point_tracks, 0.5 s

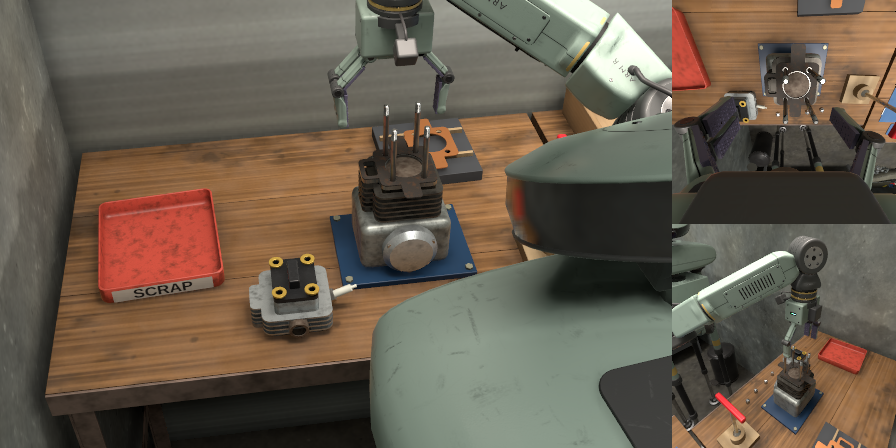R 69 -141 1066, 1 75 66, 99 -9 9, 112. Base. Camera 846, -2 -75 -66
0: (392.7, 24.7, 0.986)
1: (337.5, 115.0, 1.060)
2: (440.7, 106.7, 1.072)
base: (0.000, 0.000, 0.000)

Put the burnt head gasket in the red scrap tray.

0: (399.1, 72.1, 1.039)
1: (346.7, 155.0, 1.114)
2: (445.0, 146.1, 1.124)
